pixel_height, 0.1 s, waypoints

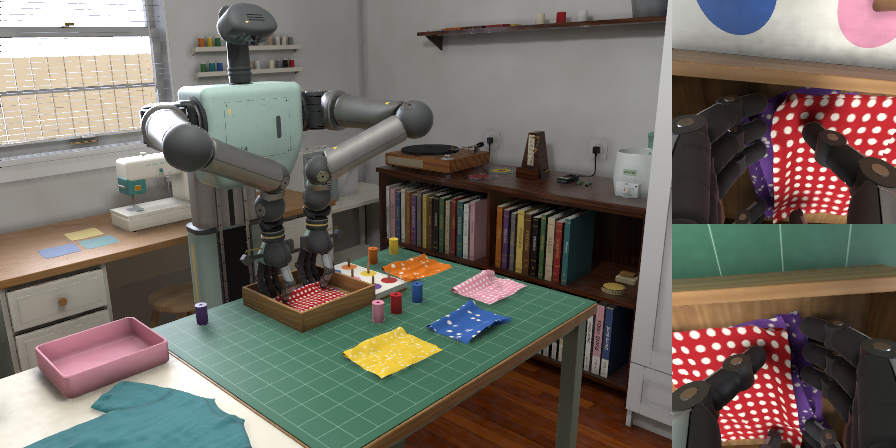R -168 587 1460, 3 100 3, -68 0 73, 29, tips 0 -24 145, 23 22 146, 0 23 146, -23 21 146. L -74 591 1550, -4 100 -4, 68 0 -73, 28, tips 0 24 145, 23 -22 147, 0 -22 147, -23 -21 147. Base. Camera 624, -1 27 96, 100 4 0

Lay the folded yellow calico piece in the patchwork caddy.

R278292037500500500505t500498500i500504500m500503500r500505500 L315279034500500500506t500502500i500497500m500496500r500496500 B500500500
